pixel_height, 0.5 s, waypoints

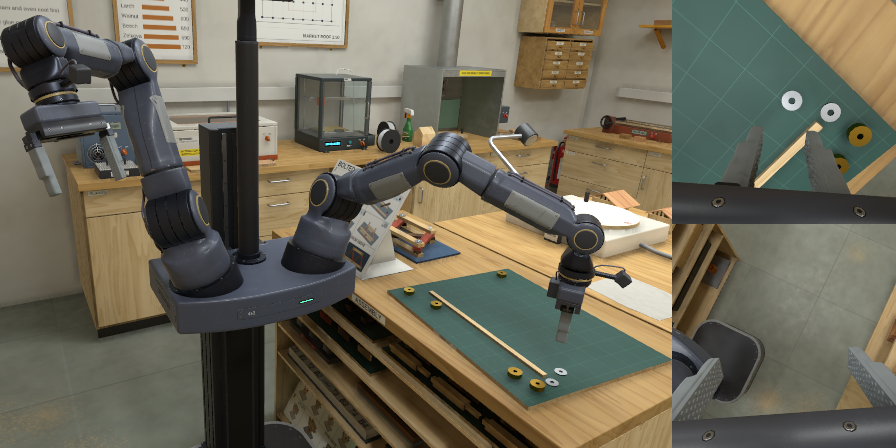R -388 235 835, 36 91 -19, -48 0 -88, 110. L 509 573 1000, -1 100 0, -47 0 -88, 36. Base. Camera 675, 1 33 94, 100 -4 0

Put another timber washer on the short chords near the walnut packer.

R086178441500500500500 L561329104500500500500 B514501500
